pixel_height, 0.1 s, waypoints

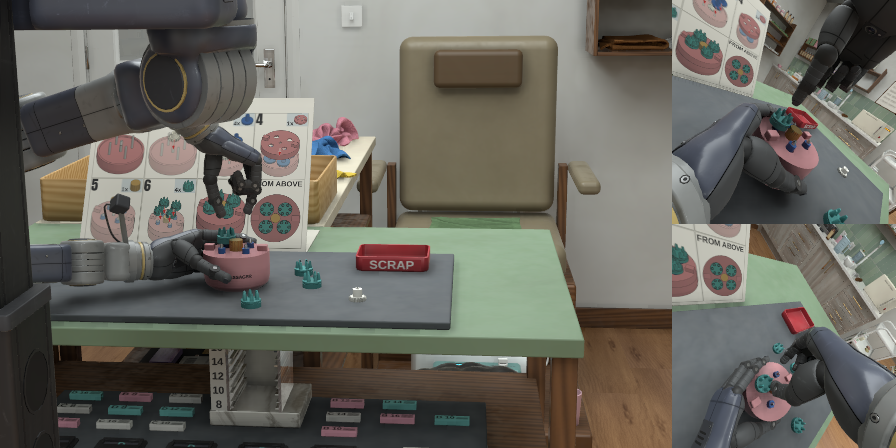R -165 353 1732, 0 100 0, 87 0 48, 17, tips 15 24 124, 15 70 126, 6 43 75, -10 40 66, -22 39 59. L -162 434 1703, 94 25 -23, -28 19 -94, 96, tips 15 9 124, 21 -110 121, 4 -105 126, -12 -103 123, -28 -101 104. Base. Camera 485, 0 22 98, 100 1 0

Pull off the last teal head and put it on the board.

R226214122499504500501t500499500i500500500m500500500r500500500l500500500 L236262049499500501492t499486503i498505502m500510501r502504500l500499500 B500501500
